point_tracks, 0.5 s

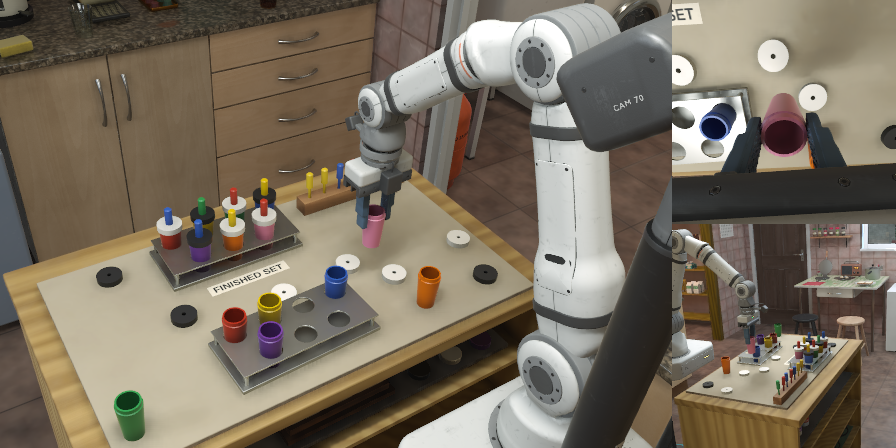R 66 -14 1271, -5 78 62, 82 -32 47, 40. Base. Camera 1815, 5 -79 -61
0: (378.8, 157.8, 1.197)
1: (359.1, 220.5, 1.257)
2: (386.2, 209.8, 1.285)
base: (0.000, 0.000, 0.000)

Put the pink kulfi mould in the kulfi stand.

0: (354.4, 188.7, 1.093)
1: (335.7, 255.0, 1.154)
2: (362.6, 244.0, 1.179)
